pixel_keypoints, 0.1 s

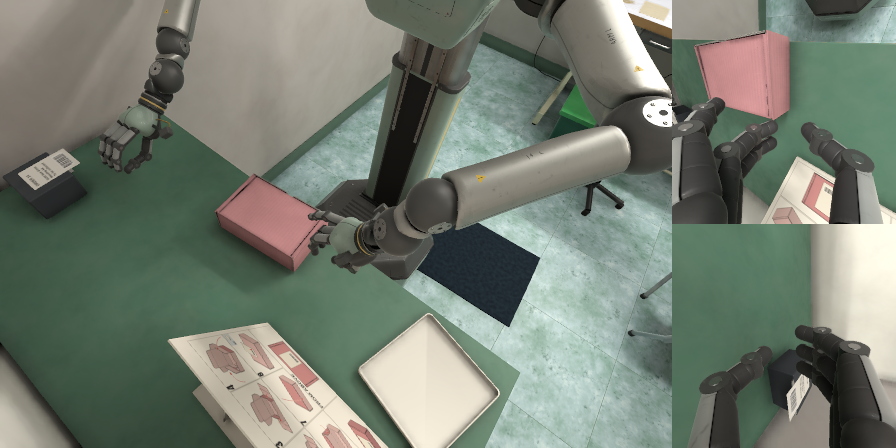R -510 -142 867, -47 89 1, -28 -13 -95, 26, tips 0 -22 145, 23 21 147, 0 21 147, -23 21 146. L -16 53 754, -48 18 86, 62 76 19, 26, tips 0 29 145, 23 -71 147, 0 -15 147, -23 -14 147. Base. Camera 1577, 7 -54 -84

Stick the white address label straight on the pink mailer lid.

R298334538280400531262388525t500500501i500500500m500500500r500500501 L519517493495545490487524499t500491500i500500500m500501500r500500500 B500500500
